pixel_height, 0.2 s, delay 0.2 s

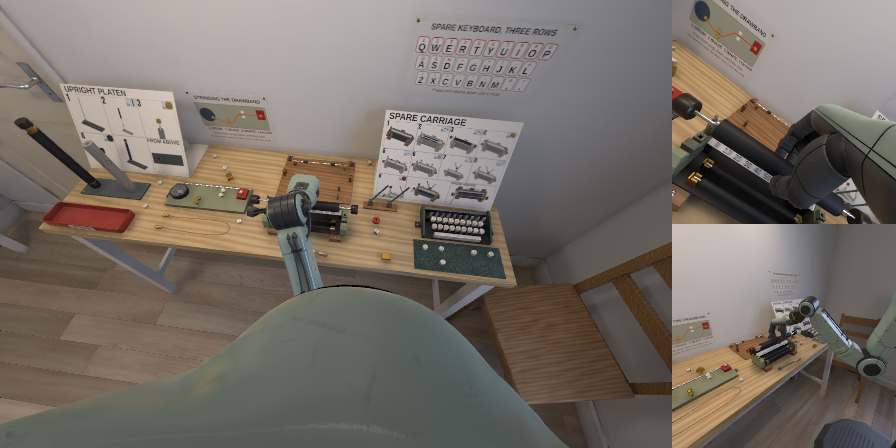R -100 636 484, 2 98 21, 13 -22 97, 22, tips 19 36 148, 30 76 150, 8 77 149, -14 51 67. Base. Camera 758, 0 84 54, 100 0 0

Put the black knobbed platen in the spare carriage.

R303214088499500500485t503529489i498485495m499486494r500500500 B500500500
